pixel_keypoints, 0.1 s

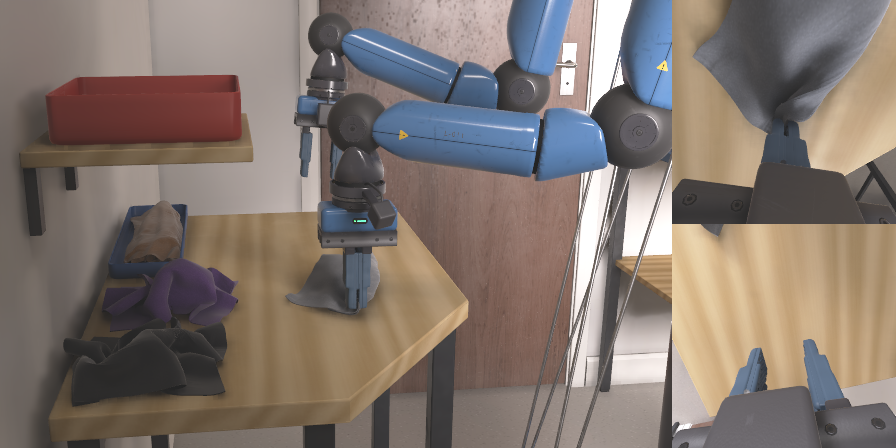R -28 -91 1427, -9 98 18, -99 -6 -15, 40. L 26 93 1087, 0 96 27, 99 -3 12, 2. Base. Camera 402, 0 -96 -27

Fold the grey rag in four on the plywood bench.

R490314498501422498466418499 L520472500537606501503608499 B500500500
